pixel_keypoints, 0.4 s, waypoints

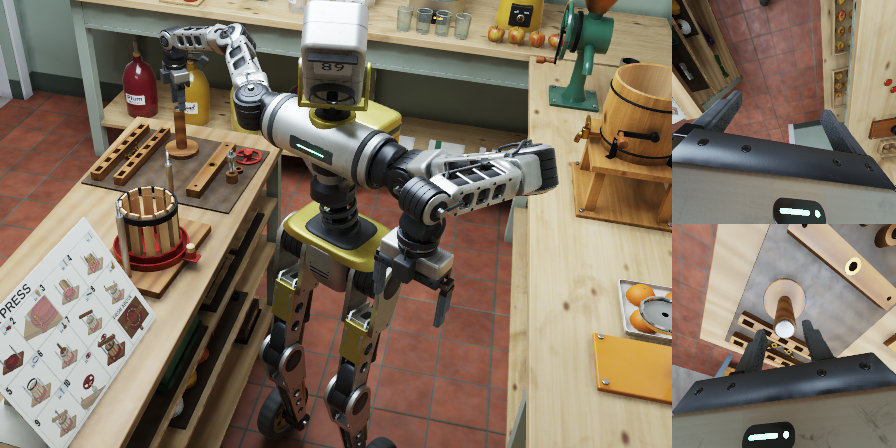R -483 -372 2277, -5 80 60, 49 55 -68, 50. L 122 132 1250, -5 80 60, 79 40 -47, 110. Base. Camera 1273, 5 -80 -60

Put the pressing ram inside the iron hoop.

R341284511340330511348344511 L580532500
